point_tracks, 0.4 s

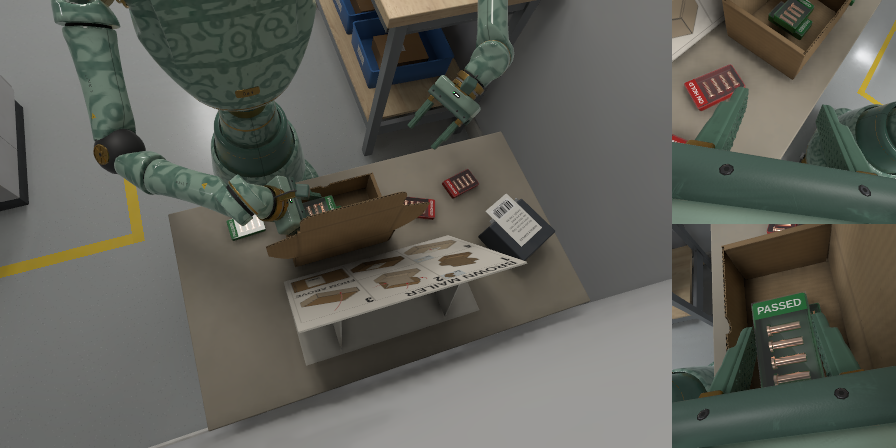R -38 -33 897, 64 5 77, 32 89 -32, 51. L 206 -210 954, -62 70 35, -67 -71 22, 64. Base. Camera 946, 6 -36 -93
0: (276.4, 203.6, 0.806)
1: (312.7, 194.1, 0.909)
2: (322.6, 222.5, 0.886)
10: (461.2, 90.9, 0.913)
11: (410.7, 121.1, 0.963)
12: (436.7, 144.8, 0.945)
base: (0.000, 0.000, 0.000)

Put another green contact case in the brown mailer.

0: (300.3, 207.1, 0.854)
1: (333.2, 199.9, 0.955)
2: (341.5, 223.1, 0.935)
10: (461.2, 90.8, 0.913)
11: (410.7, 121.0, 0.963)
12: (436.7, 144.7, 0.945)
